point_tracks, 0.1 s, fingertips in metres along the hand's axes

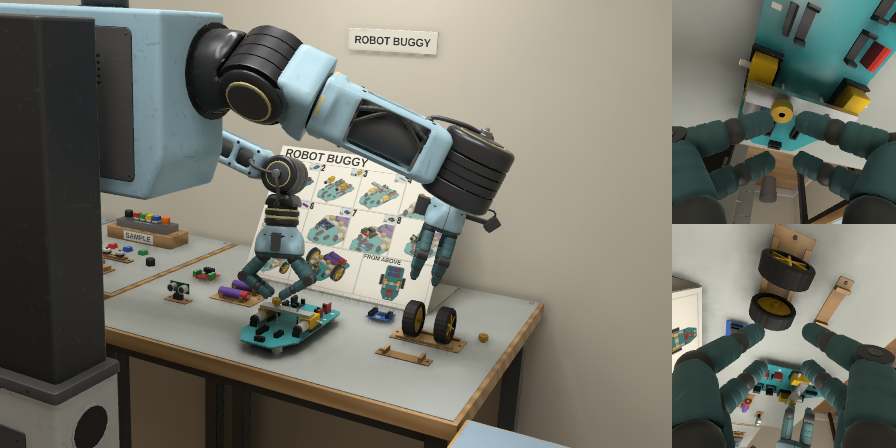R 155 80 1307, -28 92 27, -12 25 -96, 30, tips 19 -23 130, 19 23 131, -19 23 131, -19 -23 131. L -104 136 1316, -7 100 2, 99 7 -11, 14, tips 19 15 109, 19 -15 109, -19 -14 109, -19 15 109. Base. Camera 534, 4 -97 -25
0: (447.8, 204.6, 1.275)
1: (425.3, 265.2, 1.331)
2: (425.1, 274.0, 1.284)
3 thumb: (0.019, -0.023, 0.130)
4 index: (0.019, 0.023, 0.131)
5 middle: (-0.019, 0.023, 0.131)
6 ring: (-0.019, -0.023, 0.131)
10: (279.8, 232.5, 1.313)
11: (284.5, 302.7, 1.314)
12: (265.3, 301.0, 1.317)
13 thumb: (0.019, 0.015, 0.109)
14 index: (0.019, -0.015, 0.109)
15 middle: (-0.019, -0.014, 0.109)
16 ring: (-0.019, 0.015, 0.109)
base: (0.000, 0.000, 0.000)

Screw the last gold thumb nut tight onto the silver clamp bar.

0: (447.9, 204.7, 1.275)
1: (425.4, 265.3, 1.331)
2: (425.3, 274.1, 1.283)
3 thumb: (0.019, -0.023, 0.131)
10: (276.6, 232.1, 1.313)
11: (290.9, 299.8, 1.328)
12: (273.3, 302.6, 1.311)
15 middle: (-0.019, -0.015, 0.109)
16 ring: (-0.019, 0.015, 0.108)
